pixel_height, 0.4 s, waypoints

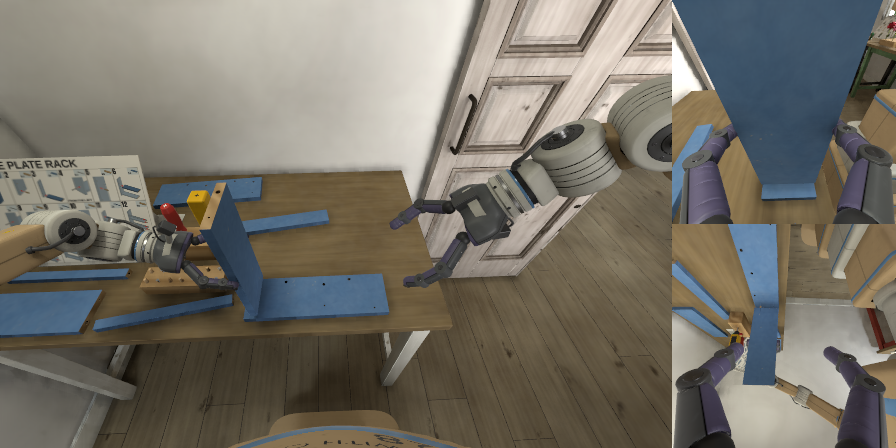R 109 352 257, -71 70 -3, 4 0 -100, 94, tips 0 -56 146, 0 55 146. L -207 477 324, 95 31 5, 5 1 -100, 103, tips 0 61 146, 0 -58 146. Base. Camera 671, 0 75 66, 100 0 0

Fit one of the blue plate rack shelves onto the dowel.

R403249319500500500501i500500500 L237259189500500500485t500454496i500568482 B500500500
